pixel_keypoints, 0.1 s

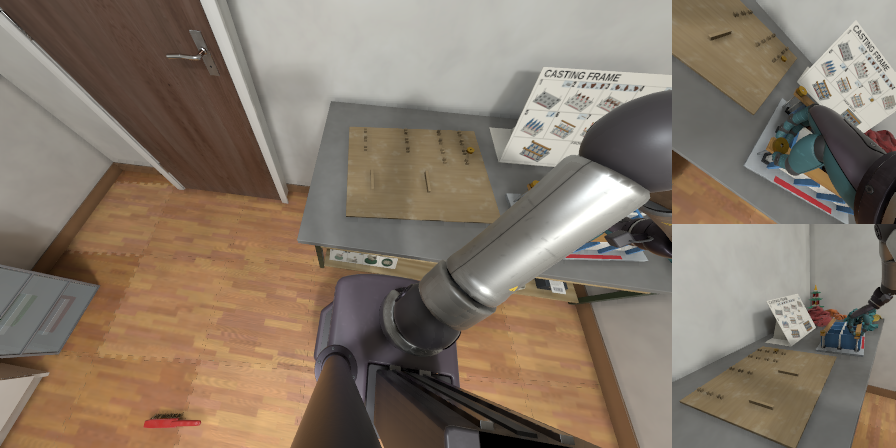R 609 25 605, 0 45 89, -2 -89 45, 20, tips 15 29 125, 24 63 125, 6 64 125, -9 41 57, -21 41 52. Base. Camera 672, 0 -45 -90

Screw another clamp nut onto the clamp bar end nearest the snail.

R772479497722518505724508491t501513497i499493498m500495498r499501499l500501499 B500500500
